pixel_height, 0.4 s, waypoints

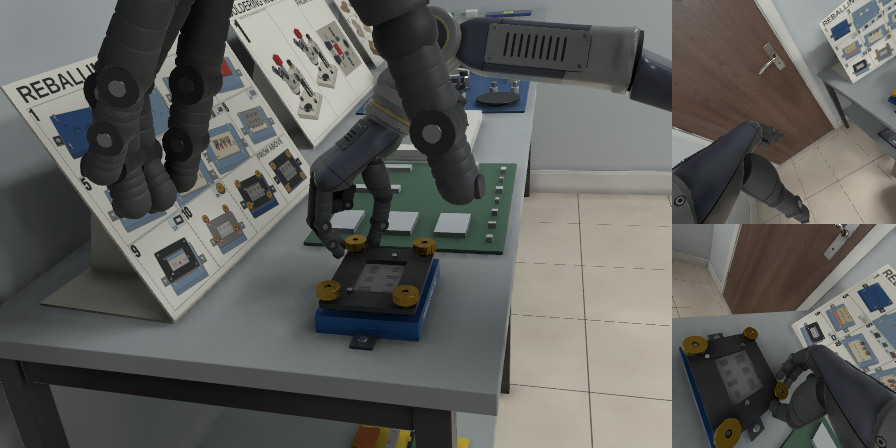R -12 341 708, 0 100 0, -96 0 -27, 26, tips 15 24 124, 24 68 125, 6 61 126, -10 40 66, -21 39 60. L -21 88 247, 0 100 0, 96 0 -29, 96, tips 15 12 123, 21 -106 124, 4 -106 125, -13 -107 122, -28 -104 102. Base. Camera 390, -4 41 91, 100 9 0

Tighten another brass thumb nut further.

R354238049501569499475t505543481i497477492m499480489r500500497l501500497 L303170302500500500500 B500500500
